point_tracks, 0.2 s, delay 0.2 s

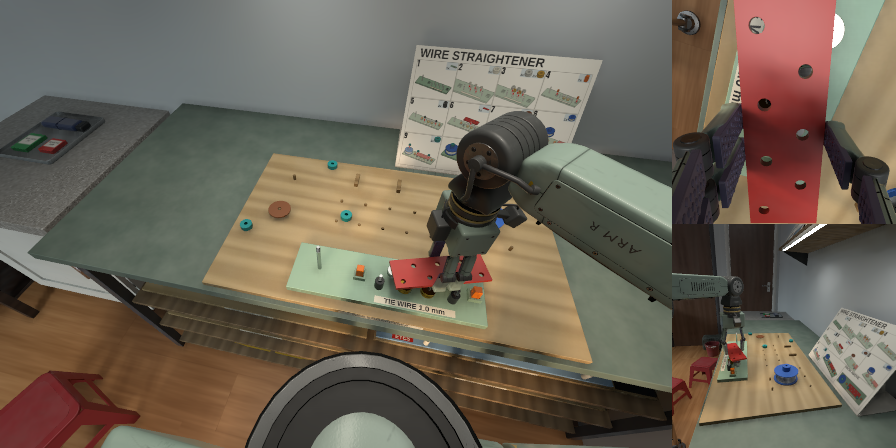R 185 74 521, 1 64 77, -9 -77 63, 56. Base. Camera 1317, 0 -63 -77
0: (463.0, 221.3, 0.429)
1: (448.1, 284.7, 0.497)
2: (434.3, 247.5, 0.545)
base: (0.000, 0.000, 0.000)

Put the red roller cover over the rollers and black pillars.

0: (440.2, 225.2, 0.443)
1: (421.2, 283.4, 0.515)
2: (422.2, 252.2, 0.556)
